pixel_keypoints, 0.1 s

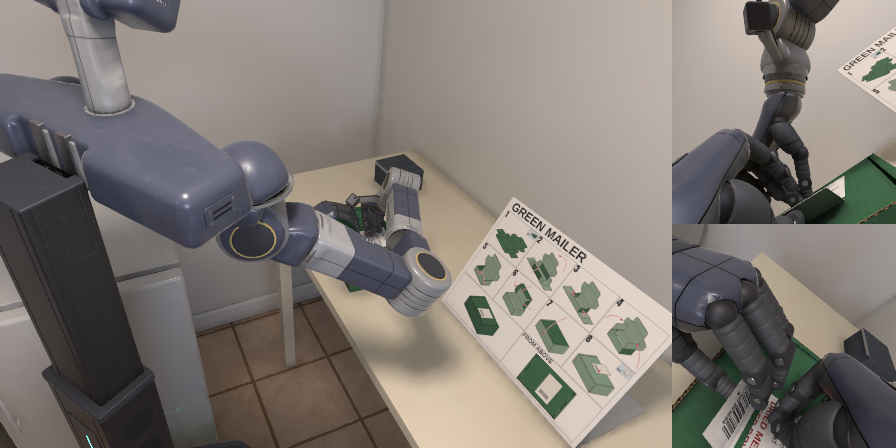R 88 21 1310, -1 80 60, -32 -57 76, 0, tips 15 45 123, 21 51 125, 8 49 124, -13 51 122, -28 79 109. L 40 16 1285, 77 32 55, -56 76 33, 17, tips 15 -29 124, 21 -60 125, 5 -60 125, -12 -60 122, -27 -63 109. Base. Camera 881, 2 -81 -59

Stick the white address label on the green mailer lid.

R535455502534517501531510501t505530482i498480490m497491496l500498500 L476484499511515498518502500t499499500i500500501m500500499r500500500l500499500 B500500500
